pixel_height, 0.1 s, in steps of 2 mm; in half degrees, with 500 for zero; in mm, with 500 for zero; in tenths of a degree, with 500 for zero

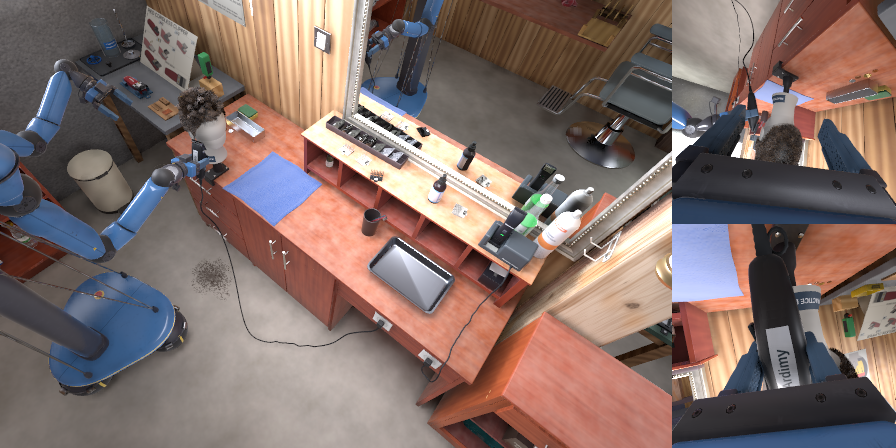R -488 1134 1067, 32 41 86, -94 -1 35, 51. L -826 1050 1247, 74 64 -18, 24 0 97, 94. Base. Camera 2095, 6 83 56, 100 -7 0

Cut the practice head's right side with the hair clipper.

R201155483500500500490 L121108523 B500500500
